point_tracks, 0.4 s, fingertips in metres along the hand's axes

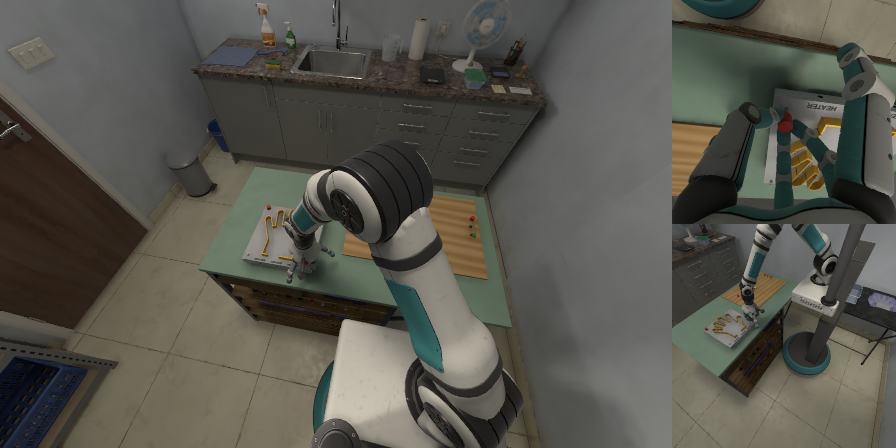R -104 133 886, -3 52 85, -56 -71 42, 11, tips 0 -14 146, 89 -29 145, 8 12 146, -7 10 146, -89 -29 145. Base. Head 12 54. Camera 1699, 0 -58 -81
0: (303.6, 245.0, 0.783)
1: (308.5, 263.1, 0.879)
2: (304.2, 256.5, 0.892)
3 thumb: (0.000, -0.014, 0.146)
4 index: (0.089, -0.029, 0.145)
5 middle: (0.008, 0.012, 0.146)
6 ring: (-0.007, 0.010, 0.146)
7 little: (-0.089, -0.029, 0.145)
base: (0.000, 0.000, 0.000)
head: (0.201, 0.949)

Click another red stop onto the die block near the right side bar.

0: (303.3, 246.3, 0.790)
1: (307.9, 263.0, 0.888)
2: (304.9, 258.6, 0.897)
3 thumb: (0.002, 0.004, 0.134)
5 middle: (-0.001, -0.008, 0.132)
6 ring: (-0.004, 0.002, 0.141)
